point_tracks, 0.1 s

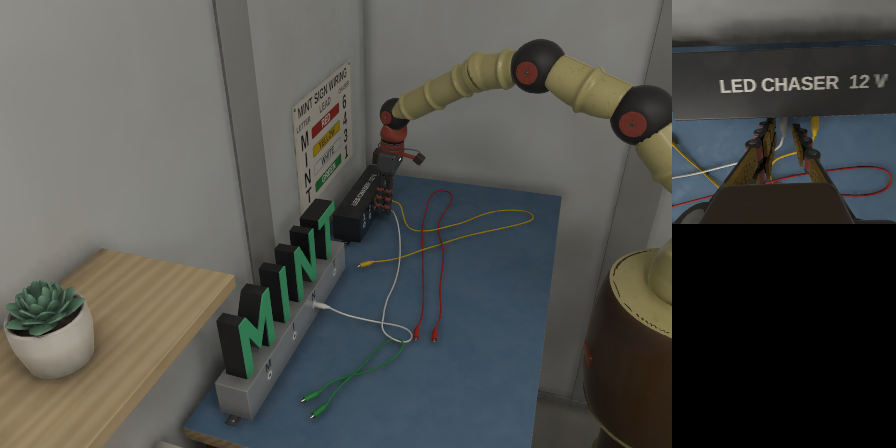R 141 -56 1712, -5 83 56, 35 -51 79, 26. Base. Camera 909, -4 -85 -52
0: (388.4, 166.2, 1.645)
1: (381.9, 207.2, 1.694)
2: (386.4, 199.5, 1.730)
base: (0.000, 0.000, 0.000)

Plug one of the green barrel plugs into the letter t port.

0: (389.4, 164.0, 1.638)
1: (382.9, 205.1, 1.687)
2: (387.4, 197.4, 1.723)
